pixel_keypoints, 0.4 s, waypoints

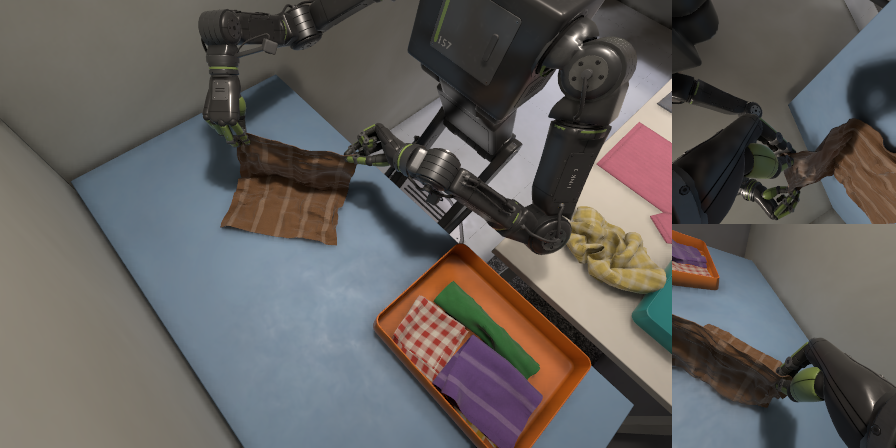R -211 -192 833, 9 55 83, -14 83 -54, 0, tips 14 43 125, 25 48 125, 6 51 126, -10 43 56, -22 42 51. L 34 -154 834, -91 12 40, -14 81 -57, 0, tips 15 -42 125, 25 -50 126, 7 -47 125, -10 -43 56, -22 -42 51. Base. Camera 830, 5 -46 -88

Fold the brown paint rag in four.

R383333495404389499401398500t505527487i494487494m499485492r500500500l500500500 L560404495509424501510415500t502472487i495513494m498512493r500500500l501500500 B500500500
